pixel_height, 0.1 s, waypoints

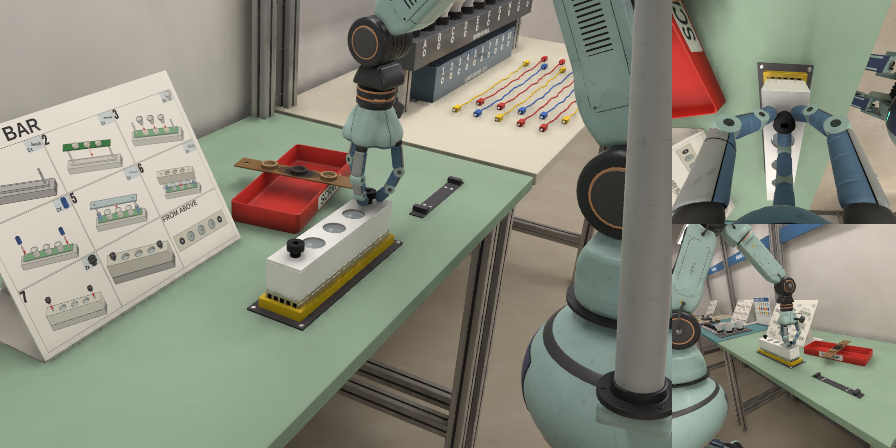R 81 543 1207, 0 100 1, 54 1 -84, 21, tips 0 -18 147, 16 9 148, -16 10 148. Base. Camera 647, 2 45 89, 100 -5 0

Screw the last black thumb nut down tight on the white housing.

R368191102500575500484t500509494i486493490m513491490 B500500500
